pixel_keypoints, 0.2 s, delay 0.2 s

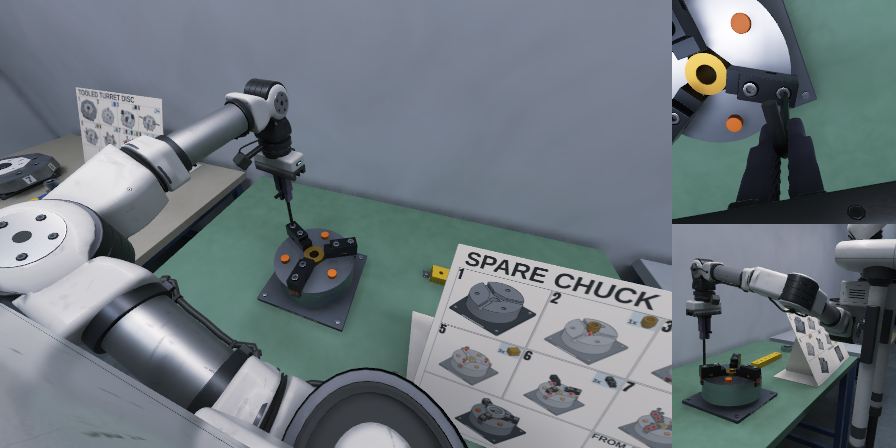R -130 -74 579, 0 72 70, -88 -33 34, 8. Base. Camera 613, 0 -72 -70

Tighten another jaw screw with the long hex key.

R443391501454454514447458487 B500500500
